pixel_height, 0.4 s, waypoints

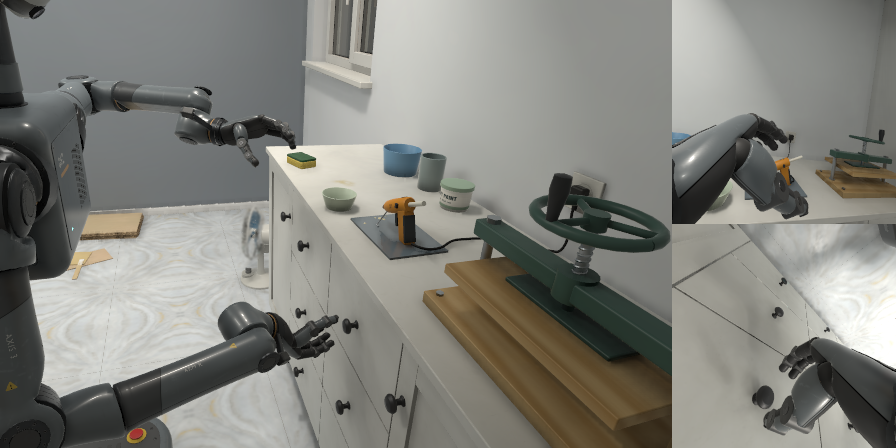R 23 609 805, 85 -7 51, -11 94 31, 60, tips 17 9 124, 27 84 125, 6 85 125, -16 85 121. L -127 266 996, 64 42 -64, -75 51 -42, 80, tips 17 1 124, 28 -95 125, 6 -95 125, -17 -95 121. Camera 689, 3 40 91, 100 -6 0

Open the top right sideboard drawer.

R338328081500500500491t500503500i500494500m500494500r500494500 L270148423500500500499t500501500i500500500r501500500
